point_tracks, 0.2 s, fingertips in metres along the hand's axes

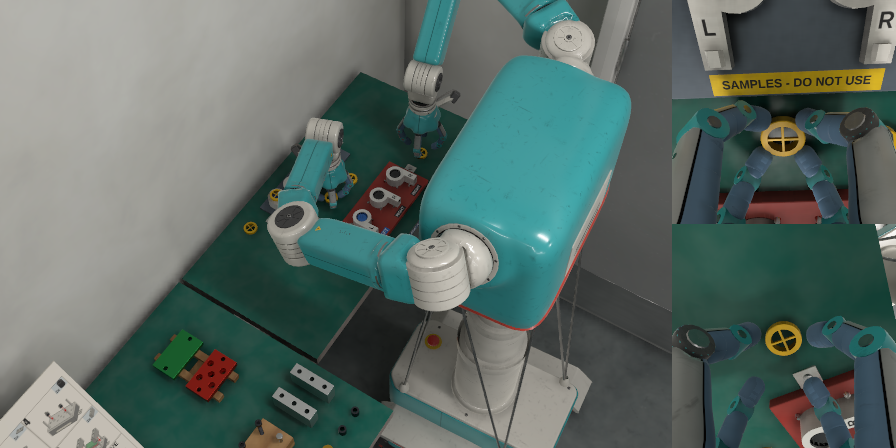R 199 -189 2013, 6 56 82, -26 81 -53, 46, tips 0 -30 123, 30 0 123, 0 30 123, -30 0 123. L -11 -66 1982, 6 55 83, -16 -82 56, 28, tips 0 20 123, 21 0 123, 0 -21 123, -20 0 123. Base. Camera 2415, -6 -56 -83
0: (421.3, 107.1, 1.914)
1: (423.3, 131.1, 2.030)
2: (417.3, 152.7, 1.995)
3 thumb: (0.000, -0.030, 0.123)
4 index: (0.030, 0.000, 0.123)
5 middle: (0.000, 0.030, 0.123)
6 ring: (-0.030, 0.000, 0.123)
10: (326.4, 162.1, 1.883)
11: (328.5, 185.9, 1.996)
12: (331.7, 202.7, 1.969)
13 thumb: (0.000, 0.020, 0.123)
14 index: (0.021, 0.000, 0.123)
15 middle: (0.000, -0.021, 0.123)
16 ring: (-0.020, 0.000, 0.123)
base: (0.000, 0.000, 0.000)

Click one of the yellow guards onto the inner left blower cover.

0: (421.3, 107.0, 1.914)
1: (423.3, 131.1, 2.030)
2: (417.3, 152.7, 1.995)
4 index: (0.029, 0.000, 0.123)
5 middle: (0.000, 0.029, 0.122)
6 ring: (-0.029, 0.000, 0.123)
10: (326.4, 162.1, 1.883)
11: (329.0, 188.5, 1.991)
12: (331.1, 199.9, 1.973)
13 thumb: (0.000, 0.018, 0.122)
14 index: (0.019, 0.000, 0.122)
15 middle: (0.000, -0.018, 0.122)
16 ring: (-0.017, 0.000, 0.122)
